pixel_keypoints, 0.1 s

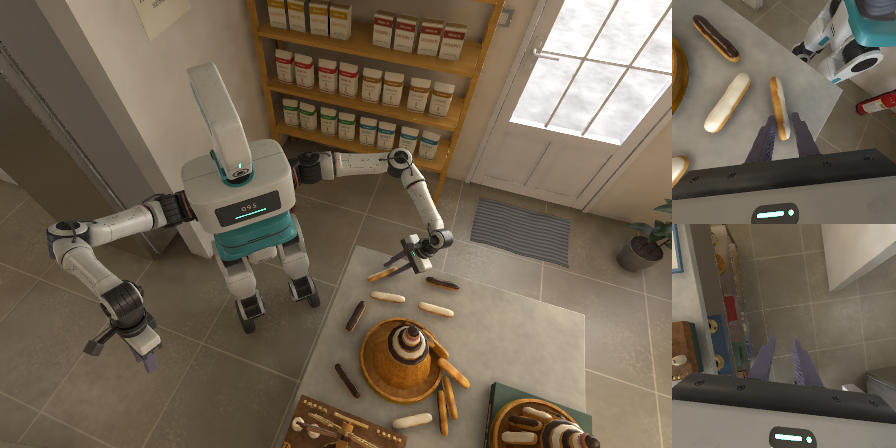R -473 343 940, -15 73 67, -80 -49 35, 32. L 201 169 1408, -54 46 70, -36 -88 31, 30. Base. Camera 1276, -1 -58 -82

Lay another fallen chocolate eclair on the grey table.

R301666500 L574547500
